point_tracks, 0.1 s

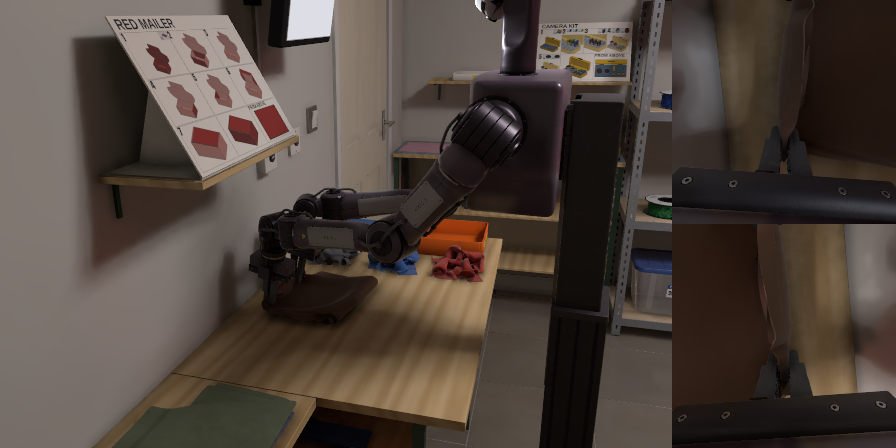R -114 150 1738, -17 93 32, -89 -28 35, 10. L -173 192 1617, -11 89 44, 91 27 -32, 7. Base. Camera 1512, -2 -95 -32
0: (300.8, 236.8, 1.699)
1: (299.0, 277.8, 1.733)
2: (289.8, 274.5, 1.743)
10: (271.9, 256.5, 1.564)
11: (273.3, 297.8, 1.612)
12: (264.5, 294.6, 1.621)
base: (0.000, 0.000, 0.000)

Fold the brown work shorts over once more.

0: (299.1, 236.6, 1.702)
1: (296.6, 277.3, 1.736)
2: (288.6, 274.4, 1.745)
10: (272.0, 256.8, 1.564)
11: (273.2, 298.0, 1.612)
12: (264.8, 295.0, 1.620)
